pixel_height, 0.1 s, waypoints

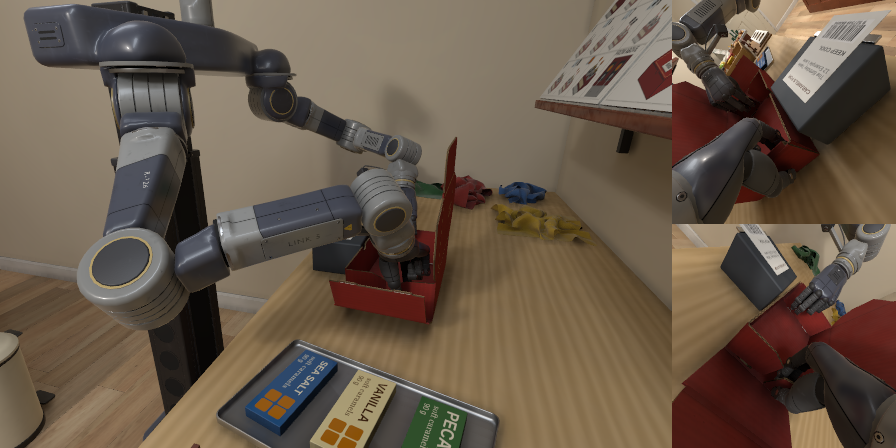R 115 345 567, 20 98 -6, 27 0 96, 0, tips 19 37 125, 23 50 124, 6 48 122, -10 43 56, -22 42 51. L 141 350 793, 17 98 -6, 37 -1 93, 12, tips 15 -30 124, 23 -57 123, 6 -58 123, -11 -49 63, -22 -42 51. Base. Camera 378, 0 34 94, 100 1 0

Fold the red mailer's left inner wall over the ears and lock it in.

R402299032500500502500t499531485i499494498m498478483r500500502l500500500 L398251019494498504488t501487496i500498501m500499500r501503497l500501501 B501500500
